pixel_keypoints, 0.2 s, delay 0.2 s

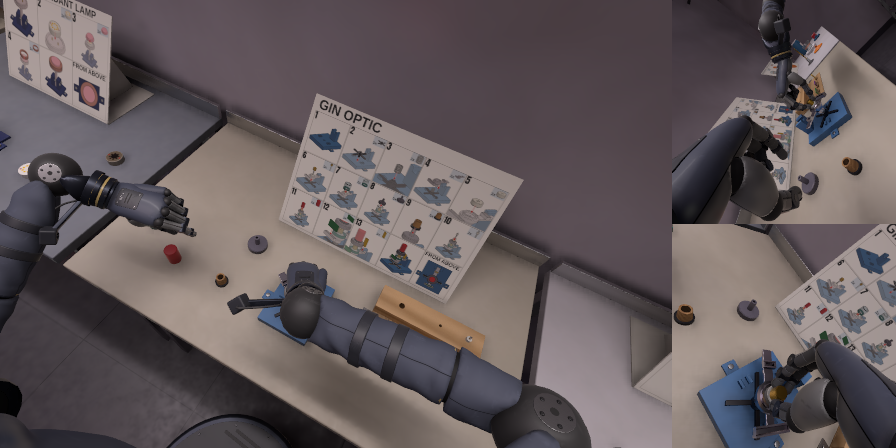R -83 151 713, -11 56 82, -1 -83 56, 11, tips 15 35 124, 24 60 125, 7 61 126, -10 40 62, -21 40 55. L -318 15 697, 36 40 84, -91 -8 42, 22, tips 15 -21 124, 15 -73 125, 7 -43 74, -10 -40 66, -22 -39 59. Camera 1647, 12 -56 -82

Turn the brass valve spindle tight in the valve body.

R460566500457612504460599496t503527488i497487495m498484492r500501495l500501497 L295471500339508498352511502t500499500i500500500m500500499r500500500l500500500
